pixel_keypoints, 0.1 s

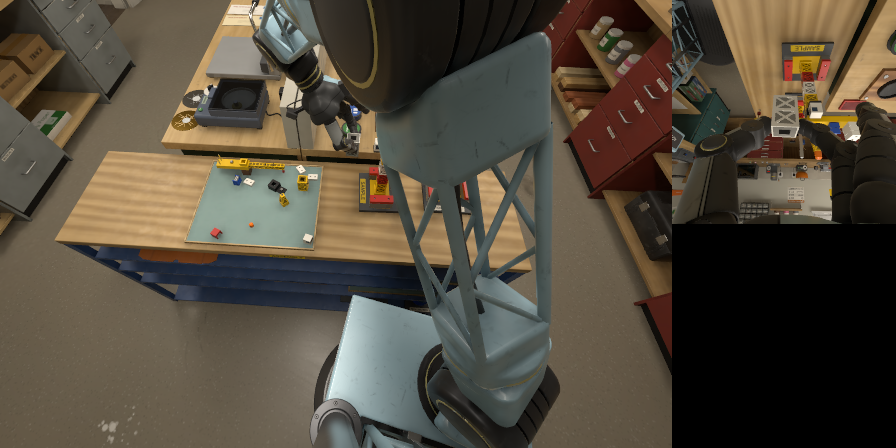R 42 -222 745, 52 46 72, 11 -87 48, 28, tips 0 -26 175, 30 101 174, 0 25 177, -30 100 175. Base. Camera 1701, 0 -49 -87

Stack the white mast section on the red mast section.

R517298455540361465540346457t500514495i500500500m500478492r500500500
